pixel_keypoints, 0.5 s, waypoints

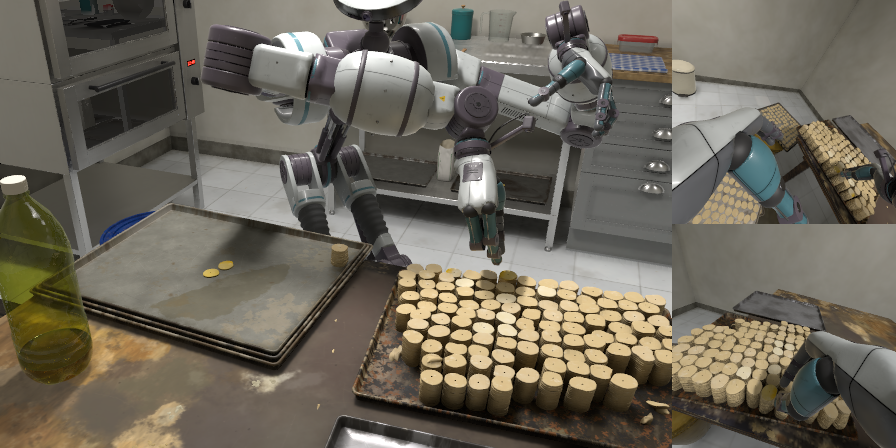R 282 46 1096, 30 91 30, -41 41 -82, 4, tips 21 41 154, 24 75 155, 9 55 93. L 485 -233 1303, -59 77 -24, -78 -47 41, 119, tips 21 13 152, 30 -130 154, 6 -130 154. Camera 633, 0 -89 -45

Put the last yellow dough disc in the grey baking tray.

R654465492670552496668564491t500500500i499501500m500500500 L756272500699314500760353500
